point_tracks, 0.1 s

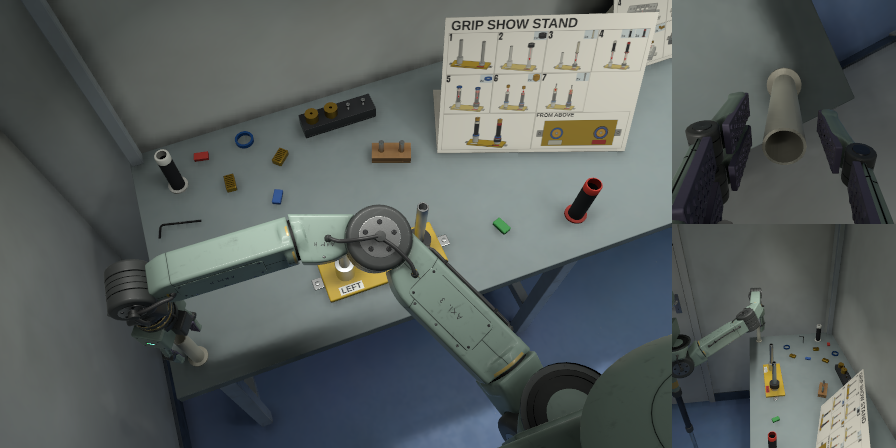R -279 211 1026, 6 48 88, -19 87 -46, 50. Base. Camera 1893, -6 -47 -88
0: (158.8, 317.8, 0.921)
1: (186.9, 321.3, 1.042)
2: (175.0, 358.3, 1.010)
base: (0.000, 0.000, 0.000)

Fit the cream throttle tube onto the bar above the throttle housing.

0: (159.1, 318.0, 0.921)
1: (186.9, 321.4, 1.042)
2: (174.9, 358.4, 1.010)
